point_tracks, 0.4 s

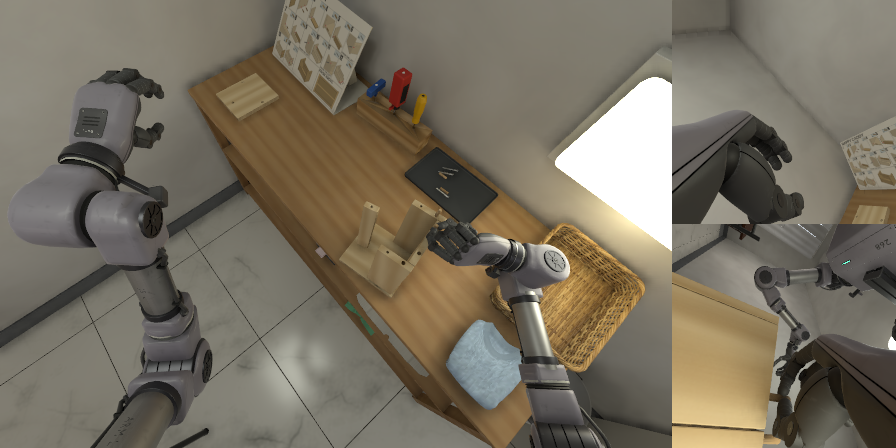R 201 2 603, -64 -67 37, -73 37 -58, 0, tips 15 37 108, 21 53 110, 5 45 65, -12 42 57, -28 39 52. L -294 -183 475, -4 -40 92, -9 91 40, 36, tips 15 -21 124, 23 -73 125, 5 -72 125, -13 -73 122, -33 -73 109. Base. Head 0 66. Camera 1609, 0 -41 -91
0: (480.7, 266.2, 0.558)
1: (435.2, 222.0, 0.609)
2: (430.0, 225.6, 0.597)
3: (0.015, 0.037, 0.108)
4: (0.021, 0.053, 0.110)
5: (0.005, 0.045, 0.065)
6: (-0.012, 0.042, 0.057)
7: (-0.028, 0.039, 0.052)
10: (103.6, 114.6, 0.365)
11: (156.4, 128.1, 0.486)
12: (151.1, 91.1, 0.464)
13: (0.015, -0.021, 0.124)
14: (0.023, -0.073, 0.125)
15: (0.005, -0.072, 0.125)
16: (-0.013, -0.073, 0.122)
17: (-0.033, -0.073, 0.109)
base: (0.000, 0.000, 0.000)
head: (0.000, 1.150)

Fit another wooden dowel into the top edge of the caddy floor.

0: (479.8, 266.3, 0.560)
1: (434.4, 222.2, 0.610)
2: (429.2, 225.8, 0.599)
3: (0.016, 0.040, 0.107)
4: (0.021, 0.049, 0.107)
7: (-0.027, 0.040, 0.052)
10: (103.6, 114.5, 0.365)
11: (156.4, 128.0, 0.486)
12: (151.1, 90.9, 0.464)
13: (0.015, -0.021, 0.125)
14: (0.023, -0.072, 0.125)
15: (0.005, -0.073, 0.125)
17: (-0.034, -0.073, 0.109)
